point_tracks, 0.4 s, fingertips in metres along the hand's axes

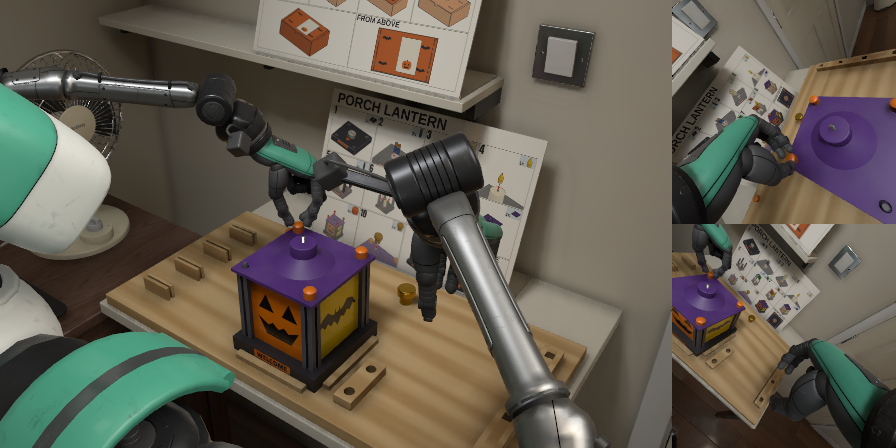R 109 76 724, 0 86 52, 42 -47 78, 40, tips 15 19 124, 24 74 126, 7 74 125, -10 40 66, -21 39 60. L -60 -11 1035, 0 86 52, -97 12 -19, 10, tips 15 -35 125, 24 -61 126, 6 -58 126, -10 -40 66, -21 -39 59. Base. Camera 1556, 0 -86 -52
0: (445.3, 195.5, 0.662)
1: (427.3, 308.7, 0.701)
2: (444.4, 278.3, 0.747)
3 thumb: (0.015, 0.019, 0.124)
4 index: (0.024, 0.074, 0.126)
5 middle: (0.007, 0.074, 0.125)
6 ring: (-0.010, 0.040, 0.066)
7 little: (-0.021, 0.039, 0.060)
10: (293.7, 144.7, 0.974)
11: (286.8, 217.1, 1.033)
12: (305.9, 214.9, 1.038)
13 thumb: (0.015, -0.035, 0.125)
14 index: (0.024, -0.061, 0.126)
15 middle: (0.006, -0.058, 0.126)
16 ring: (-0.010, -0.040, 0.066)
17 little: (-0.021, -0.039, 0.059)
base: (0.000, 0.000, 0.000)

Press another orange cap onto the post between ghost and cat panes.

0: (445.3, 195.5, 0.662)
1: (427.4, 308.7, 0.701)
2: (444.4, 278.3, 0.747)
6 ring: (-0.010, 0.041, 0.065)
7 little: (-0.021, 0.040, 0.060)
10: (293.5, 147.8, 0.976)
11: (289.9, 219.5, 1.035)
12: (302.6, 218.0, 1.039)
13 thumb: (0.015, -0.036, 0.125)
14 index: (0.024, -0.051, 0.126)
15 middle: (0.006, -0.055, 0.125)
